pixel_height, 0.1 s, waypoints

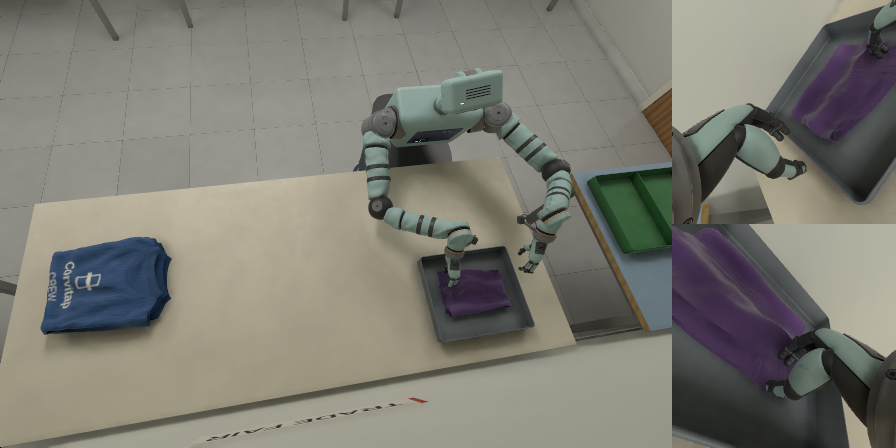R 487 1184 315, -1 100 -3, -1 -3 -100, 34, tips 12 18 105, 18 65 105, 3 64 105. L 721 1086 350, -1 100 1, 9 -1 100, 42, tips 12 -12 105, 18 -67 106, 4 -67 106. Base. Camera 1202, 6 92 40, 100 -6 0

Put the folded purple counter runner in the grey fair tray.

R447277018500493499509t501495500i500505500m500505500 L521260116500499500501t500501500i500499500m500499500 B501500500
